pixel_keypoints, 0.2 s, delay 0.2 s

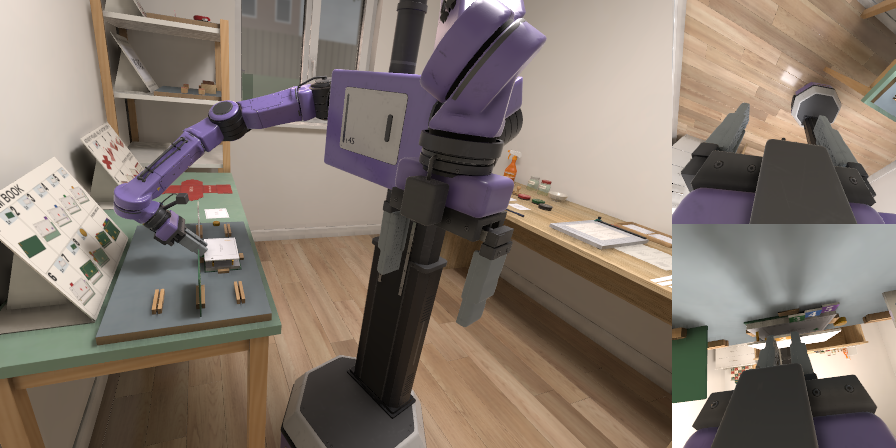R -378 67 957, 61 60 52, -35 -39 85, 21. L 94 62 356, -10 92 38, -62 -36 70, 94. Base. Camera 1294, 10 -92 -38

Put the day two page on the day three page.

R329500504366539513366534494 L615419500 B500500500
